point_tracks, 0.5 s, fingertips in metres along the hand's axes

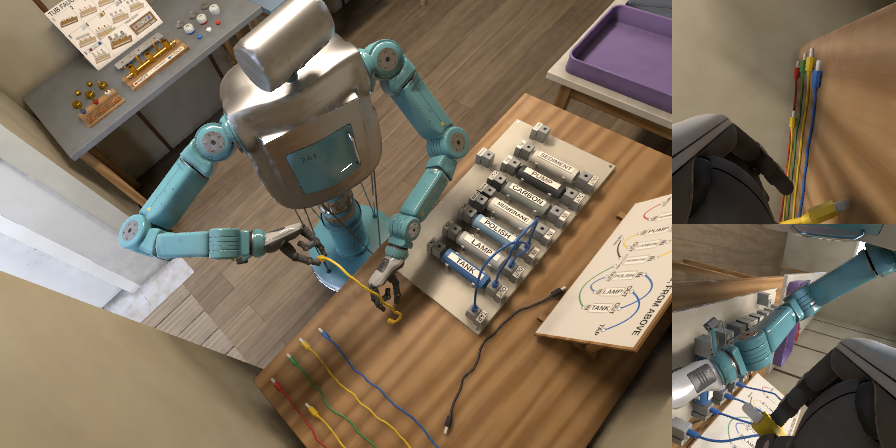R -40 79 934, 80 59 12, 54 -79 30, 3, tips 17 34 124, 16 59 125, 7 45 62. L 151 224 1095, 31 91 28, 86 -39 31, 17, tips 15 -24 124, 15 -70 125, 6 -44 74. Base. Camera 1147, -20 -46 -87
0: (277.6, 226.5, 0.919)
1: (315.7, 259.7, 0.930)
2: (320.9, 252.0, 0.937)
3 thumb: (0.017, 0.034, 0.124)
4 index: (0.016, 0.059, 0.125)
5 middle: (0.007, 0.045, 0.062)
10: (376.4, 265.3, 1.061)
11: (393.8, 299.5, 1.101)
12: (382.9, 305.6, 1.090)
13 thumb: (0.015, -0.024, 0.124)
14 index: (0.015, -0.070, 0.125)
15 middle: (0.006, -0.044, 0.074)
base: (0.000, 0.000, 0.000)

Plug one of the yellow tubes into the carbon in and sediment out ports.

0: (277.7, 226.5, 0.919)
1: (316.1, 259.3, 0.931)
2: (320.7, 252.5, 0.936)
3 thumb: (0.018, 0.049, 0.119)
4 index: (0.018, 0.044, 0.120)
10: (377.9, 280.0, 1.073)
11: (395.4, 313.5, 1.112)
12: (384.7, 319.6, 1.100)
13 thumb: (0.016, -0.024, 0.124)
14 index: (0.015, -0.069, 0.125)
